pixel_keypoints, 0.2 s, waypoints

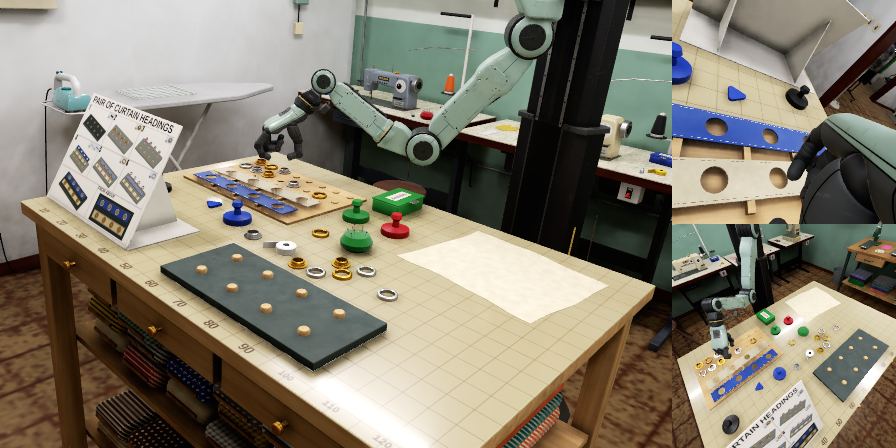R -168 -186 1788, -7 92 38, -98 1 -22, 27, tips 22 24 129, 22 88 131, 8 52 89, -13 48 80. Base. Camera 595, 7 -92 -37

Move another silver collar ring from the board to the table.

R447340528454399527435398527t500500500i500500500m500500500r500500500 B500500500
